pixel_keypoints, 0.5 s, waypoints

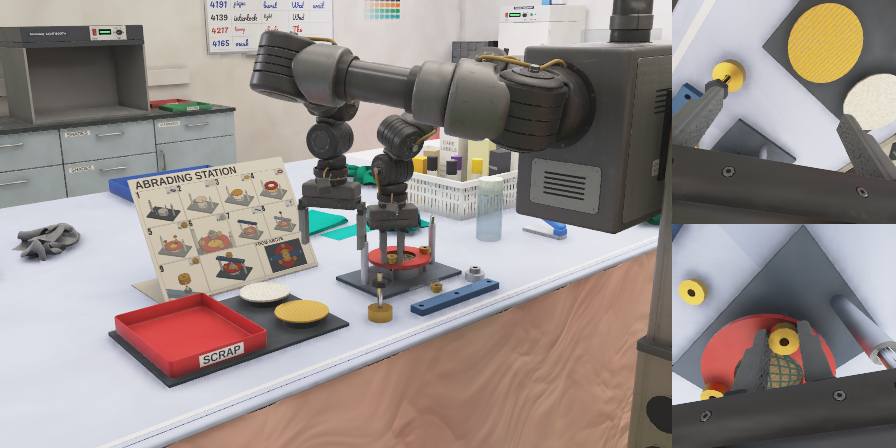R 130 75 1624, 2 96 27, -99 5 -13, 27. L -7 34 1425, 2 96 28, -93 -8 36, 110. Base. Camera 596, -2 -96 -28

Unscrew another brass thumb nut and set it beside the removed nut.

R555472501566546500542547502 L494437500 B500500500
